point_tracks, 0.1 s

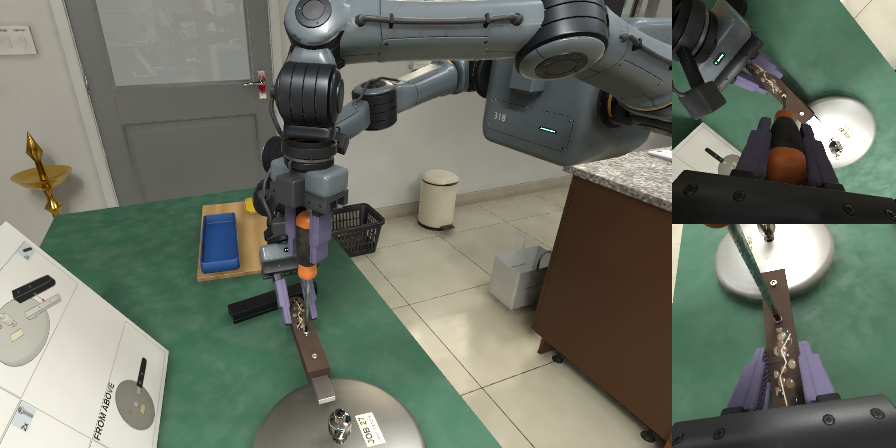R -60 151 682, 22 94 -28, -95 14 -27, 33. L -40 33 577, -4 90 43, 80 29 -53, 30. Base. Camera 499, 0 -89 -45
0: (285.4, 245.3, 0.715)
1: (313.9, 310.9, 0.689)
2: (283.0, 317.2, 0.675)
10: (308.0, 164.5, 0.525)
11: (320.5, 252.5, 0.564)
12: (293.6, 241.1, 0.590)
base: (0.000, 0.000, 0.000)

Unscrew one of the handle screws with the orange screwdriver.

0: (285.6, 245.4, 0.715)
1: (304.7, 312.9, 0.685)
2: (292.9, 315.3, 0.679)
10: (307.5, 166.3, 0.525)
11: (312.0, 250.3, 0.572)
12: (300.9, 245.7, 0.583)
